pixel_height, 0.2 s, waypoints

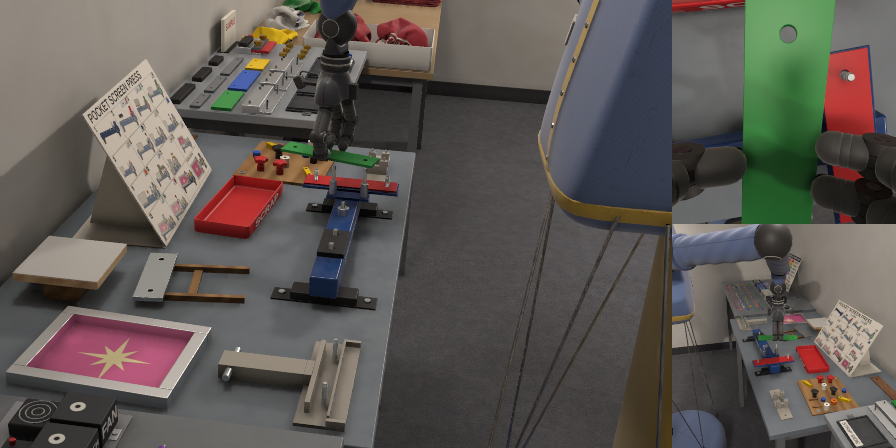R 22 641 1731, 0 100 0, 37 0 93, 41, tips 0 -35 159, 15 29 161, -15 29 160. Base. Camera 801, 2 42 91, 100 -5 0

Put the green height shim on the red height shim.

R345146158501480499486t500522489i500483493m500483492 B500501500
